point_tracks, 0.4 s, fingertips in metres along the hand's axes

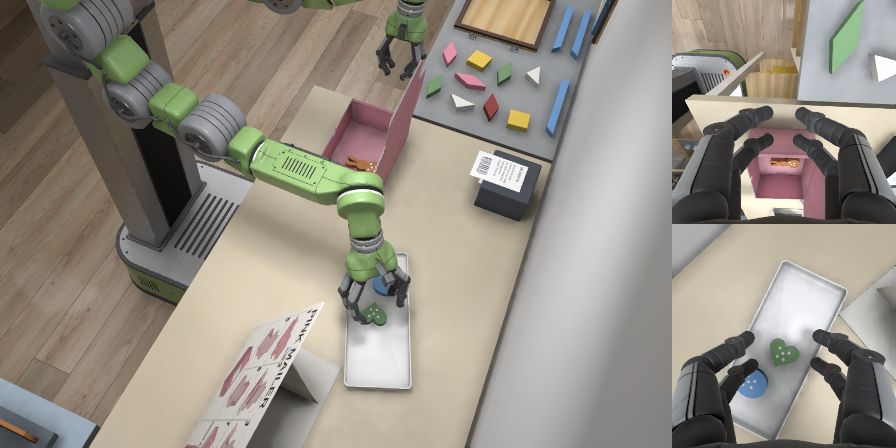R 79 154 1198, 15 80 58, -90 35 -24, 65, tips 19 -40 147, 18 40 147, -18 40 147, -18 -40 147. L 150 -376 1502, -11 68 72, 93 33 -18, 24, tips 18 20 146, 18 -20 147, -18 -20 147, -18 19 147. Base. Camera 1179, 2 -53 -85
0: (368.6, 255.3, 1.128)
1: (395.3, 294.5, 1.209)
2: (356.5, 311.3, 1.188)
3 thumb: (0.019, -0.040, 0.147)
4 index: (0.018, 0.040, 0.147)
5 middle: (-0.018, 0.040, 0.147)
6 ring: (-0.018, -0.040, 0.147)
10: (406.3, 22.5, 1.415)
11: (405.6, 70.4, 1.498)
12: (388.4, 65.2, 1.506)
13 thumb: (0.018, 0.020, 0.146)
14 index: (0.018, -0.020, 0.147)
15 middle: (-0.018, -0.020, 0.147)
16 ring: (-0.018, 0.019, 0.147)
base: (0.000, 0.000, 0.000)

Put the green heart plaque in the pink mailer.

0: (368.6, 270.6, 1.164)
1: (394.6, 307.6, 1.245)
2: (356.4, 324.2, 1.224)
3 thumb: (0.019, -0.041, 0.147)
4 index: (0.018, 0.041, 0.147)
5 middle: (-0.018, 0.041, 0.147)
10: (406.4, 22.5, 1.415)
11: (405.6, 70.5, 1.498)
12: (388.4, 65.2, 1.506)
13 thumb: (0.018, 0.020, 0.147)
16 ring: (-0.018, 0.020, 0.147)
